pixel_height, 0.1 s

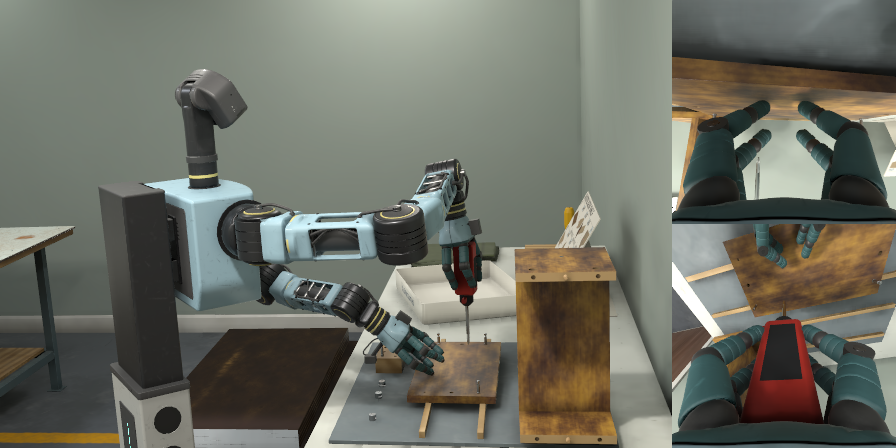R 240 516 1910, 16 98 -8, 40 1 92, 35, tips 19 -27 129, 19 24 129, -19 25 130, -19 -24 130. L 167 705 1956, 78 62 -6, 8 1 100, 28, tips 18 22 130, 19 -22 130, -19 -22 131, -19 22 131. Base. Camera 770, -1 20 98, 100 6 0

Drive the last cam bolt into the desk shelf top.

R469268261500493500485t500531486i500456472m500455472r501544472 L433363056501499501496t501499500i500504500m500500500r500500500 B500500500
